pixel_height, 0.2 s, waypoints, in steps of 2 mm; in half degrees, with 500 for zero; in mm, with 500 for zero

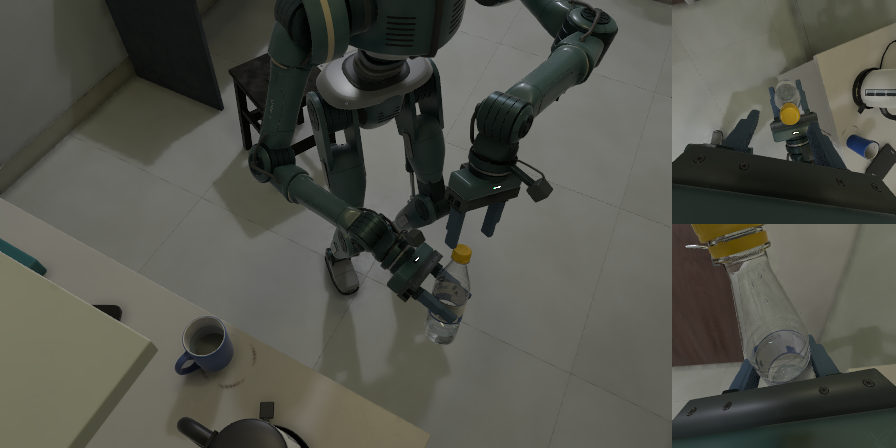R 210 856 381, 75 21 -62, -56 -30 -77, 56. L 215 716 446, -8 94 -34, -88 -22 -42, 67. Camera 1787, -1 84 55, 100 1 0

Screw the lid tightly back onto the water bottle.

R446316465504502499494 L472215546500500500510
